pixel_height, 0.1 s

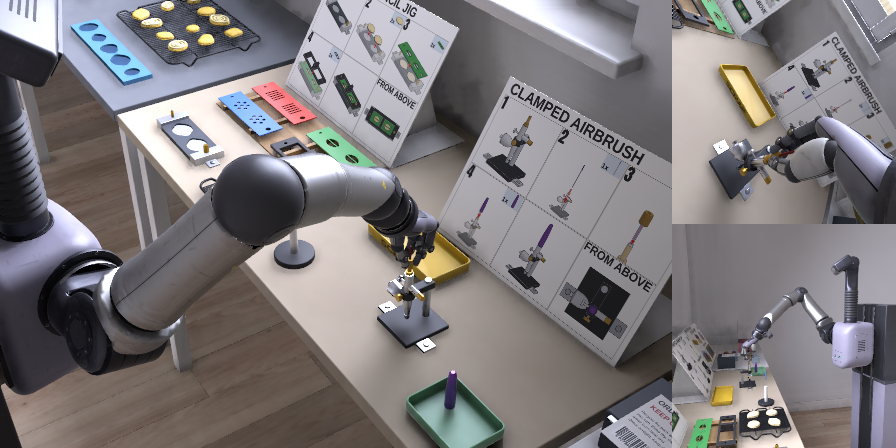R 101 832 1006, -1 100 0, 69 1 72, 2, tips 12 32 104, 20 46 105, 5 48 105, -8 36 47. Base. Camera 972, -1 61 80, 100 1 0

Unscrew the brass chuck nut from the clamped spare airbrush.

R408259140501444500498t500506498i499497499m500496498r500500500 B500500500
